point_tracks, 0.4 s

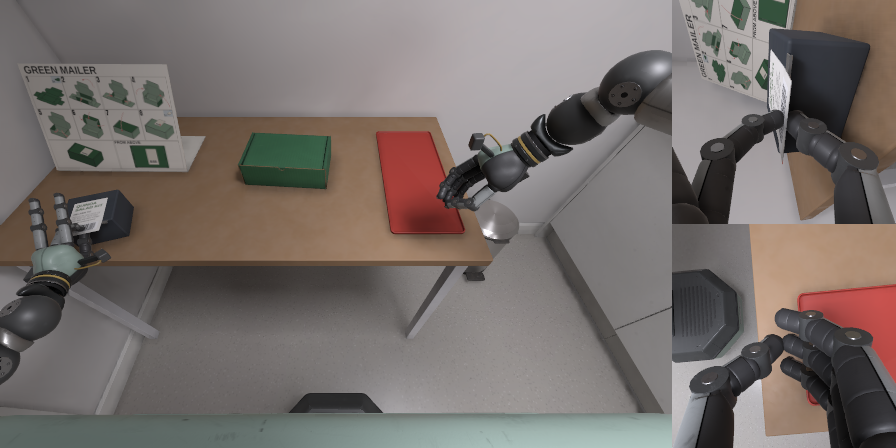R 245 -53 593, -57 48 67, 3 -80 59, 0, tips 0 -9 145, 23 3 146, 0 6 147, -23 3 146. L -597 21 651, -30 -61 74, 7 76 65, 0, tips 0 9 145, 23 -103 129, 0 -7 147, -23 -101 130. Base. Head 0 52. Camera 1407, 0 -61 -79
0: (505.5, 163.2, 0.512)
1: (451.3, 201.7, 0.587)
2: (449.2, 194.6, 0.599)
3: (0.000, -0.009, 0.145)
4: (0.023, 0.003, 0.146)
5: (0.000, 0.006, 0.147)
6: (-0.023, 0.003, 0.146)
10: (57.8, 269.4, 0.563)
11: (82.8, 235.0, 0.658)
12: (77.1, 228.7, 0.645)
13: (0.000, 0.009, 0.145)
14: (0.023, -0.103, 0.129)
15: (0.000, -0.007, 0.147)
16: (-0.023, -0.101, 0.130)
base: (0.000, 0.000, 0.000)
head: (-0.003, 0.909)

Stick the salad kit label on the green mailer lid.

0: (505.4, 163.1, 0.512)
1: (451.3, 201.7, 0.587)
2: (449.2, 194.6, 0.599)
3: (0.000, -0.006, 0.143)
4: (0.023, 0.002, 0.146)
5: (0.000, 0.002, 0.146)
6: (-0.023, 0.002, 0.146)
10: (57.9, 269.4, 0.563)
11: (82.9, 235.1, 0.658)
12: (77.3, 228.8, 0.645)
13: (0.000, -0.010, 0.134)
14: (0.023, -0.091, 0.138)
15: (0.000, 0.023, 0.128)
16: (-0.023, -0.091, 0.139)
